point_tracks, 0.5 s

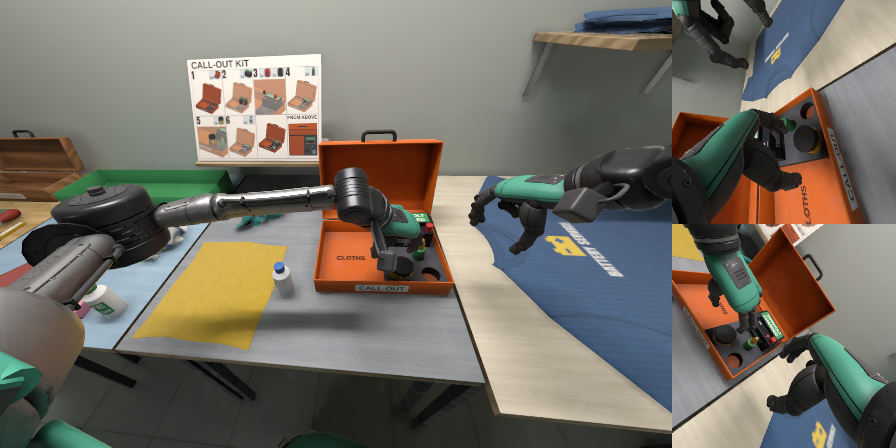R 286 14 400, 11 68 72, -38 -64 66, 62, tips 15 8 124, 24 85 125, 7 85 125, -10 41 66, -21 39 59. L 126 58 498, -1 56 83, -97 21 -16, 65, tips 15 -6 125, 24 -87 125, 7 -86 126, -10 -42 59, -22 -41 54. Base. Head 16 33. Camera 1278, -4 -75 -66
0: (530.4, 174.6, 0.313)
1: (516.4, 247.4, 0.373)
2: (476.8, 216.5, 0.427)
3: (0.015, 0.008, 0.124)
4: (0.024, 0.085, 0.125)
5: (0.007, 0.085, 0.125)
6: (-0.010, 0.041, 0.066)
7: (-0.021, 0.039, 0.059)
10: (406.9, 217.6, 0.399)
11: (373.8, 253.4, 0.491)
12: (409.3, 244.6, 0.505)
13: (0.015, -0.006, 0.125)
14: (0.024, -0.087, 0.125)
15: (0.007, -0.086, 0.126)
16: (-0.010, -0.042, 0.059)
17: (-0.022, -0.041, 0.054)
base: (0.000, 0.000, 0.000)
head: (0.286, 0.579)

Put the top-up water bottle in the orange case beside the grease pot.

0: (431.8, 195.4, 0.315)
1: (438.9, 253.3, 0.390)
2: (400.2, 227.5, 0.432)
5: (0.007, 0.086, 0.125)
6: (-0.010, 0.040, 0.066)
10: (360.1, 191.7, 0.416)
11: (336.9, 236.6, 0.498)
12: (371.7, 223.7, 0.522)
13: (0.015, -0.004, 0.124)
14: (0.024, -0.089, 0.125)
15: (0.007, -0.089, 0.125)
16: (-0.010, -0.041, 0.065)
17: (-0.022, -0.040, 0.058)
